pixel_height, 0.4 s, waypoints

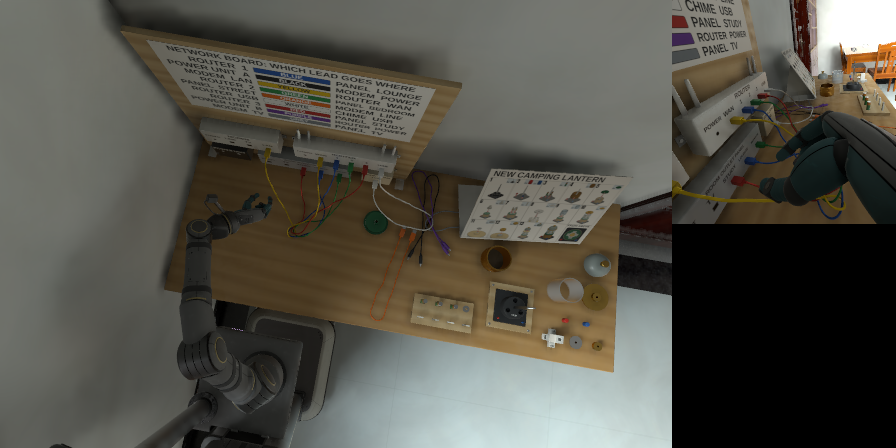R -200 1116 295, 20 60 77, 97 -1 -25, 14, tips 13 21 105, 13 58 106, 6 37 62. Base. Camera 1356, 1 98 19, 100 -1 0

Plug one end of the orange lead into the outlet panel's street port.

R314217186500509501501t500500500i500500500m500500500 B500500500
